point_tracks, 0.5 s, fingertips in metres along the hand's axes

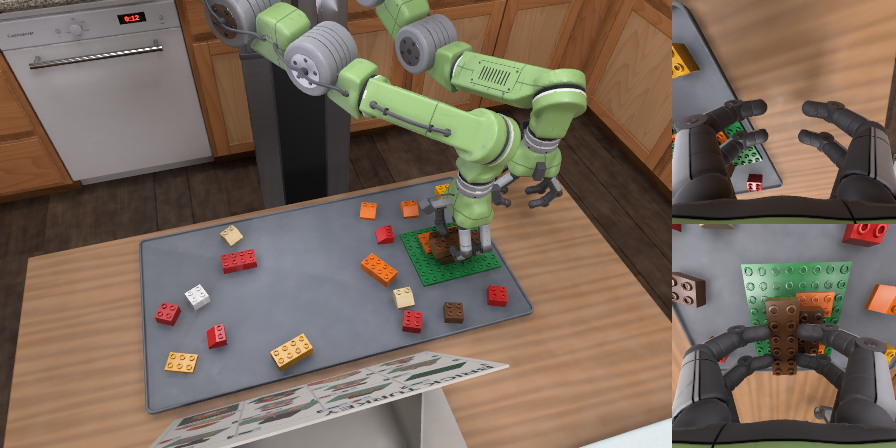R 227 34 958, 0 64 77, -28 -73 62, 26, tips 18 -21 130, 18 20 130, -18 20 131, -18 -21 131. L 364 -48 1026, 0 64 76, 100 4 -3, 34, tips 18 25 130, 18 -25 131, -18 -25 131, -18 25 131. Base. Camera 806, 0 -65 -76
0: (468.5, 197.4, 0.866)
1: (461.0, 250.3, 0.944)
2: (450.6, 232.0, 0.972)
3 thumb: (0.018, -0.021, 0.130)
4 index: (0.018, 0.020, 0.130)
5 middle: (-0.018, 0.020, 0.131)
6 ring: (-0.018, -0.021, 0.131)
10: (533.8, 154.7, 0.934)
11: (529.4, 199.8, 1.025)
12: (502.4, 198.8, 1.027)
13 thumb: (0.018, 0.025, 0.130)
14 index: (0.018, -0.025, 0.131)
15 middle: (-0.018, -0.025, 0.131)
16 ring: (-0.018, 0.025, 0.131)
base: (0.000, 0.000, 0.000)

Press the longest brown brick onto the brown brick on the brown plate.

0: (464.1, 207.0, 0.887)
1: (455.4, 255.0, 0.969)
2: (448.6, 242.7, 0.988)
3 thumb: (0.018, -0.012, 0.126)
4 index: (0.018, 0.005, 0.123)
5 middle: (-0.018, 0.005, 0.123)
6 ring: (-0.018, -0.005, 0.123)
10: (533.4, 153.9, 0.934)
11: (529.1, 199.0, 1.025)
12: (502.1, 198.1, 1.027)
14 index: (0.018, -0.024, 0.131)
